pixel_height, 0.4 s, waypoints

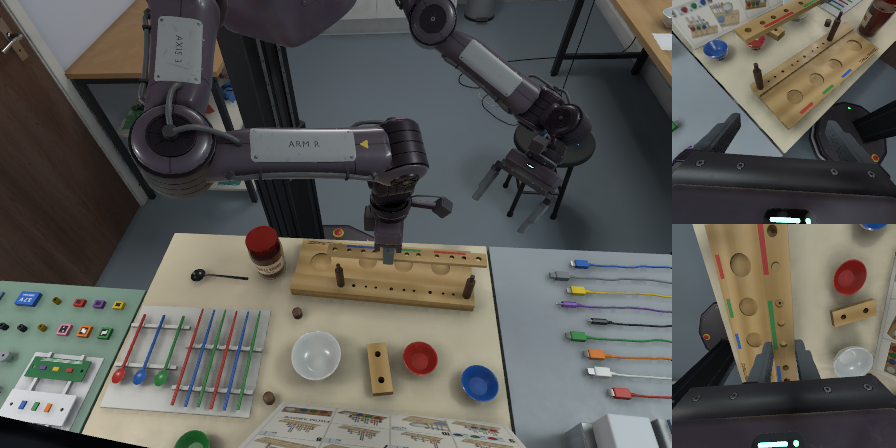R 48 649 460, -1 100 0, -14 -1 -99, 27. L 292 674 567, -58 71 -41, -58 0 81, 110. Base. Camera 831, -7 77 63, 100 9 0

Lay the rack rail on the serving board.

R388262133500500500489 L499210157500500500500 B500500500
